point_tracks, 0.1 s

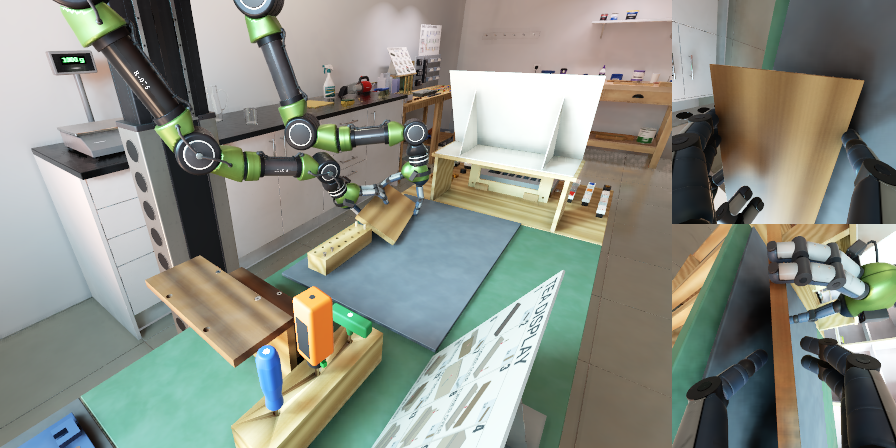R 140 -60 1134, 91 24 35, 41 -70 -58, 36, tips 0 -27 145, 12 26 146, -12 26 147. L 210 -81 1191, -39 72 57, 82 55 -13, 126, tips 0 73 145, 12 -73 146, -12 -73 146. Base. Camera 534, -1 -89 -46
0: (345.2, 194.4, 1.092)
1: (374.5, 210.5, 1.150)
2: (382.8, 197.8, 1.118)
3: (0.000, -0.027, 0.145)
4: (0.012, 0.026, 0.146)
5: (-0.012, 0.026, 0.147)
10: (415.6, 170.4, 1.122)
11: (415.5, 210.8, 1.181)
12: (379.0, 187.3, 1.201)
13: (0.000, 0.073, 0.145)
14: (0.012, -0.073, 0.146)
15: (-0.012, -0.073, 0.146)
base: (0.000, 0.000, 0.000)

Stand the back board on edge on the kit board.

0: (345.2, 194.5, 1.092)
1: (374.8, 210.0, 1.149)
2: (382.3, 198.6, 1.119)
3: (0.000, -0.023, 0.145)
4: (0.012, 0.022, 0.146)
5: (-0.012, 0.022, 0.147)
10: (415.8, 171.1, 1.123)
11: (413.7, 210.3, 1.184)
12: (380.3, 188.4, 1.200)
13: (0.000, 0.038, 0.151)
14: (0.012, -0.047, 0.152)
15: (-0.012, -0.047, 0.152)
